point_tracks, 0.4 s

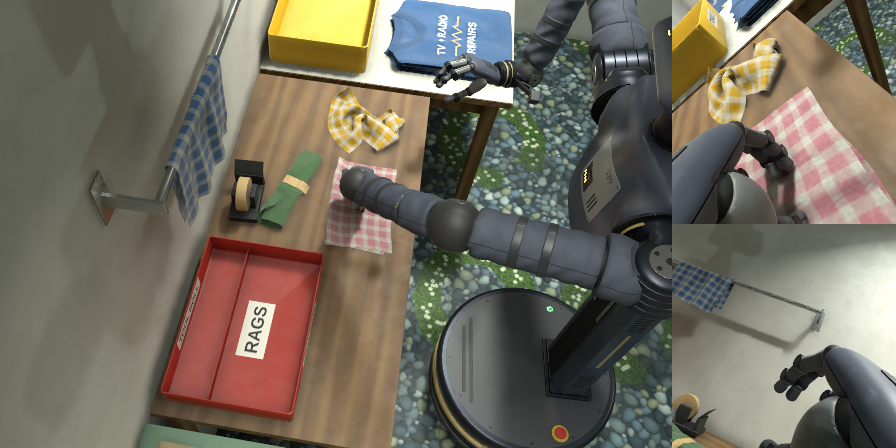R 260 -319 1551, -85 48 21, -47 -52 -71, 46, tips 14 17 124, 24 77 126, 7 77 126, -10 40 66, -21 40 59. L 65 -59 1596, -4 55 83, -14 82 -55, 40, tips 15 -21 124, 23 -76 125, 6 -75 124, -9 -40 63, -21 -40 57. Base. Camera 2099, 3 -54 -84
0: (489.4, 62.5, 1.526)
1: (448.8, 98.4, 1.574)
2: (439.2, 79.9, 1.527)
3: (0.014, 0.017, 0.124)
4: (0.024, 0.077, 0.126)
5: (0.007, 0.077, 0.126)
6: (-0.010, 0.040, 0.066)
7: (-0.021, 0.040, 0.059)
10: (365.3, 168.7, 1.496)
11: (360.2, 208.9, 1.579)
12: (362.9, 189.4, 1.612)
13: (0.015, -0.021, 0.124)
14: (0.023, -0.076, 0.125)
15: (0.006, -0.075, 0.124)
16: (-0.009, -0.040, 0.063)
17: (-0.021, -0.040, 0.057)
base: (0.000, 0.000, 0.000)

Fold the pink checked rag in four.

0: (489.0, 62.5, 1.526)
1: (448.4, 98.5, 1.575)
2: (438.7, 79.9, 1.528)
3: (0.015, 0.016, 0.124)
10: (365.1, 170.0, 1.500)
11: (359.7, 212.1, 1.579)
12: (363.0, 189.4, 1.619)
13: (0.015, -0.016, 0.124)
14: (0.024, -0.080, 0.126)
15: (0.006, -0.081, 0.126)
16: (-0.009, -0.040, 0.065)
17: (-0.021, -0.039, 0.059)
